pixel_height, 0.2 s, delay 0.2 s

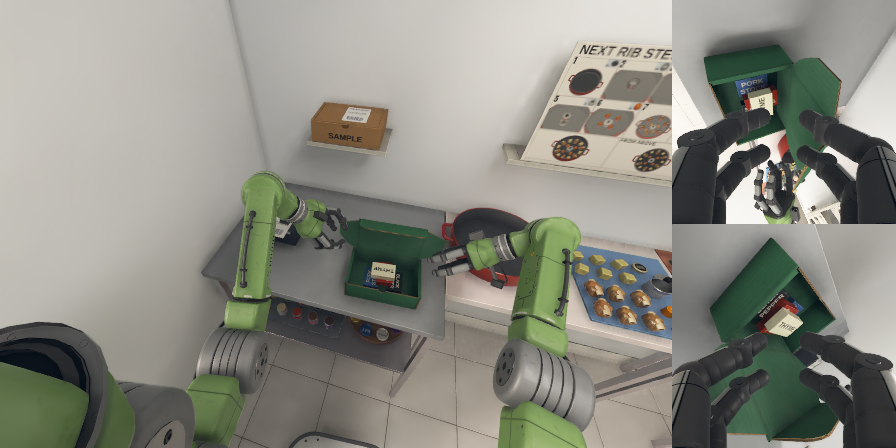R 275 590 416, -70 68 21, -64 -46 -62, 26, tips 19 -21 147, 18 21 147, -18 21 147, -18 -22 147. L 2 534 473, 58 78 24, 18 -41 90, 23, tips 18 20 146, 18 -20 147, -18 -20 147, -18 20 146. Base. Camera 748, 0 72 69, 100 0 0

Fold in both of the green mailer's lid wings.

R446245208546455494501i500500500m500500500r500500500 L336220209458512479501t500500500i500501500m500500500r500501501 B500500500
